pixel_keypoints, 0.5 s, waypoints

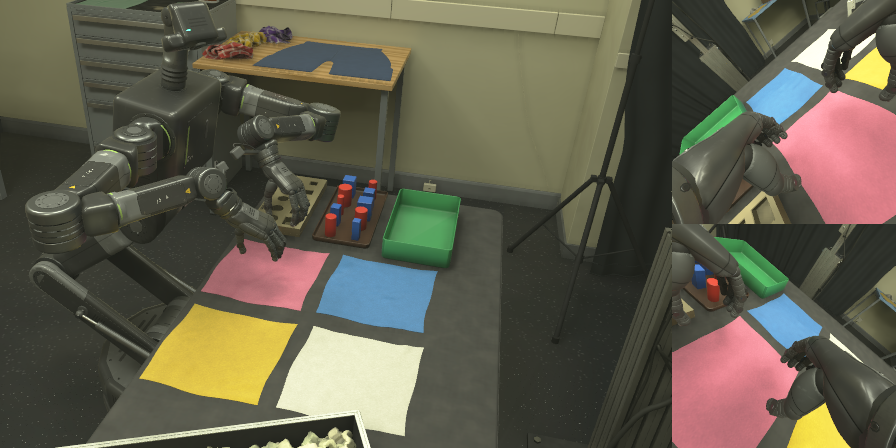R -178 59 1487, -4 78 63, 100 3 3, 60, tips 15 9 124, 21 84 126, 4 84 125, -12 85 122, -28 87 109. L -138 -18 1623, -11 91 40, -87 -28 40, 59, tips 15 -10 124, 21 -84 125, 4 -85 125, -12 -85 122, -28 -87 109. Base. Camera 932, 4 -86 -51

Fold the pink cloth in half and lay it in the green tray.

R419499512403558512440559511t500500500i500500500m500500500r500500500l500500500 L447443511429501511457515510t501500500i500500500m500500500r500500500l500500500 B500500500
